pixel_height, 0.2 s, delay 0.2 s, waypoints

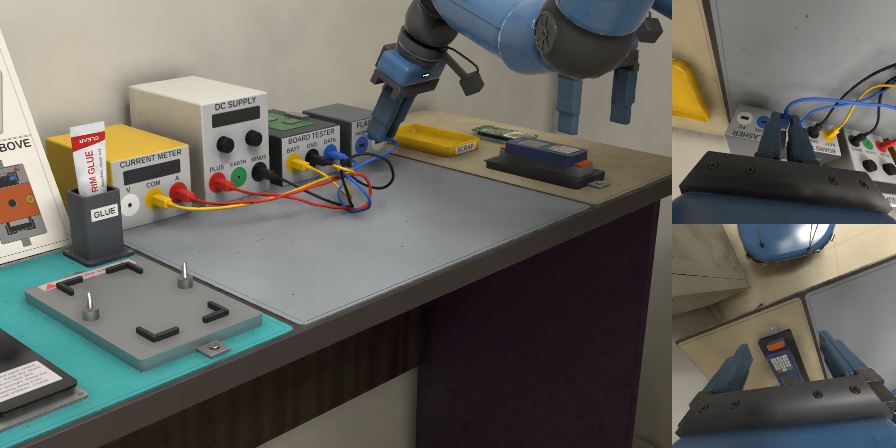R 351 298 1271, 0 100 0, -83 0 -56, 94. L 66 326 1334, -35 89 28, -64 -1 -77, 15. Base. Camera 400, 0 33 94, 100 0 0

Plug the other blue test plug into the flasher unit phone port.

R594118102 L382138050501510499485 B500500500
